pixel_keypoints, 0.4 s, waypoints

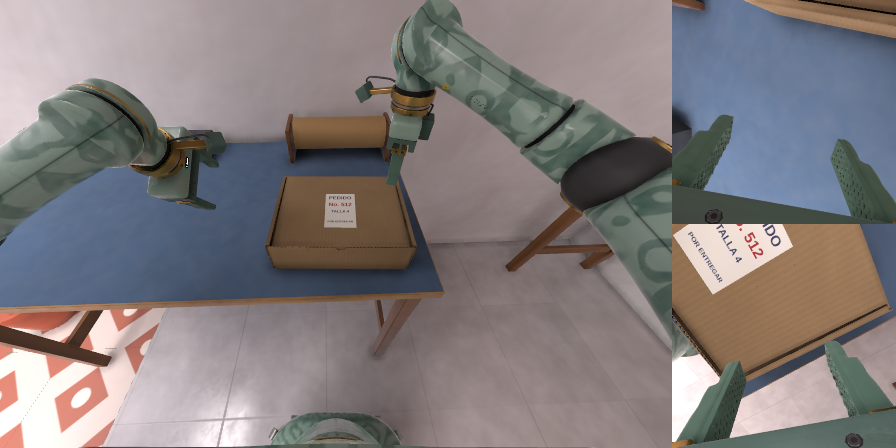R 123 -118 473, -1 65 76, 28 -73 62, 65. L -259 -81 459, 1 15 99, 0 99 -15, 80. Base. Head 0 49. Camera 1292, 0 -66 -75

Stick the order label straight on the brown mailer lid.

R622316425591431432600394443 L330402499372475499376405499 B500500500
